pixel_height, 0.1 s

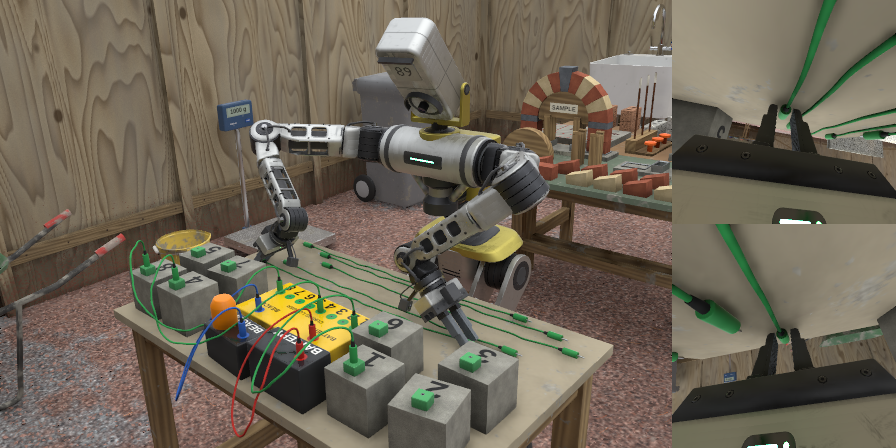R -244 709 1649, -51 70 50, -70 0 -71, 20. L 235 709 1172, 49 71 -51, 71 1 70, 20. Base. Camera 724, -2 35 94, 100 5 0

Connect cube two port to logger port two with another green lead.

R261257015500500500500 L467338015500500500499 B500500500
